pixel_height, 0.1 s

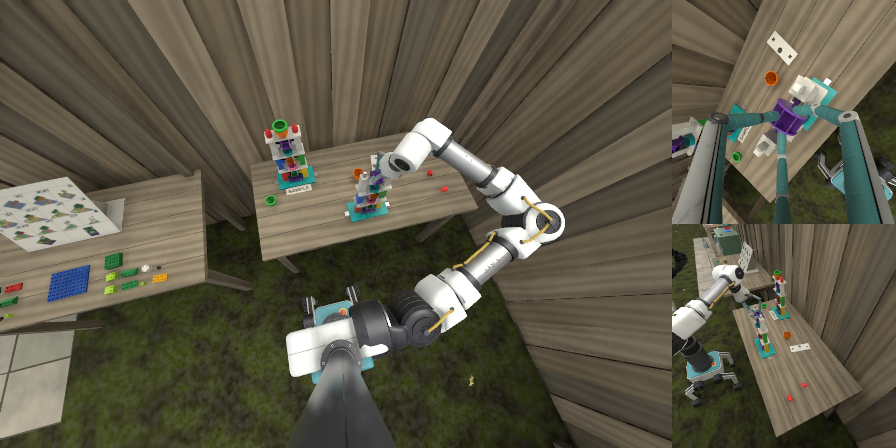R 161 752 497, -11 91 39, 25 41 -88, 27, tips 0 -14 196, 22 9 198, -21 8 198. Base. Camera 1082, 0 93 36, 100 0 0

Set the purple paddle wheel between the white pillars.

R377174323500500500485t500505499i474494491m526495491
